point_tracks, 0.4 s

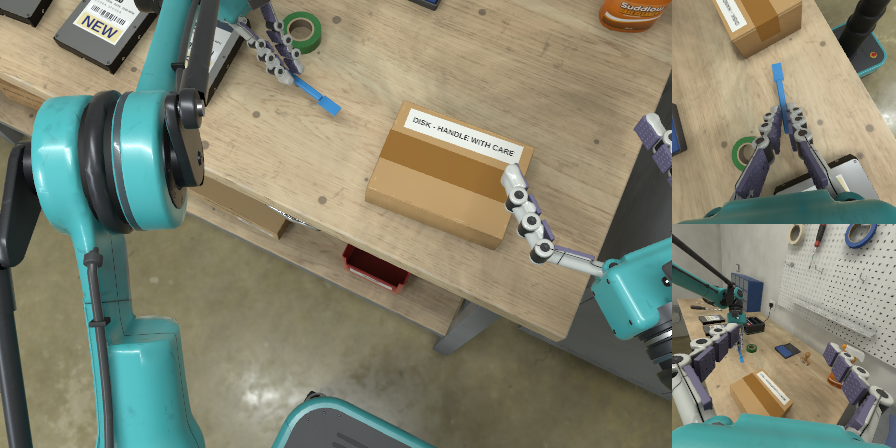R 205 -68 573, -35 -87 35, 93 -34 9, 116. L -67 -216 919, 44 59 68, -63 74 -23, 9. Camera 886, -1 -30 -96
0: (648.0, 269.0, 0.531)
1: (503.0, 170.5, 0.567)
2: (646.4, 117.6, 0.579)
10: (238.8, -6.2, 0.837)
11: (278.9, 72.8, 0.916)
12: (292.5, 58.3, 0.922)

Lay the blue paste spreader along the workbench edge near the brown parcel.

0: (648.0, 269.3, 0.531)
1: (503.0, 170.7, 0.567)
2: (646.5, 117.7, 0.579)
10: (243.3, 6.5, 0.804)
11: (288.2, 83.4, 0.885)
12: (297.5, 72.6, 0.889)
